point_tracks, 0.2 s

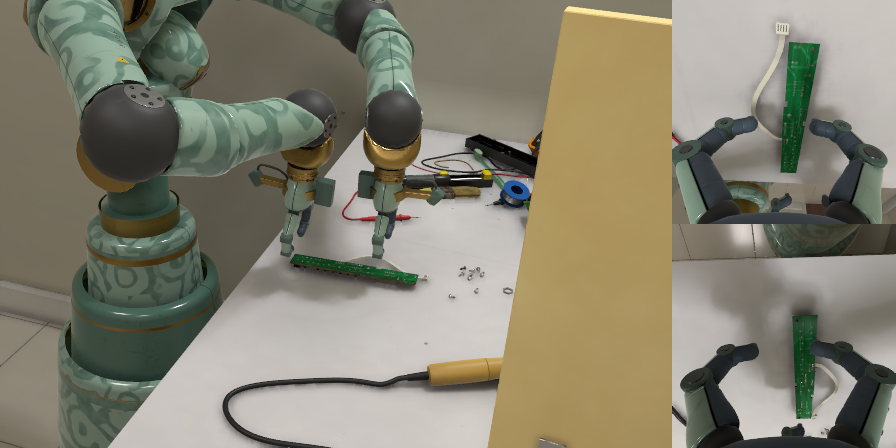R -52 27 970, -11 87 49, 27 -45 85, 34, tips 0 -23 84, 0 22 85. L 60 30 975, -4 88 47, -27 45 -85, 34, tips 0 23 85, 0 -23 85. Camera 528, 4 -88 -48
0: (302.8, 158.1, 0.911)
1: (287.0, 255.2, 0.947)
2: (300.5, 234.9, 0.993)
3: (0.000, -0.023, 0.084)
4: (0.000, 0.022, 0.085)
10: (389.4, 159.5, 0.918)
11: (377.8, 257.4, 0.951)
12: (387.1, 236.9, 0.998)
13: (0.000, 0.023, 0.085)
14: (0.000, -0.023, 0.085)

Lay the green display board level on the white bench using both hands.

0: (305.3, 162.0, 0.931)
1: (289.7, 256.6, 0.967)
2: (302.8, 236.3, 1.013)
10: (389.8, 173.1, 0.915)
11: (378.3, 270.8, 0.949)
12: (387.6, 249.8, 0.995)
14: (0.000, -0.022, 0.085)
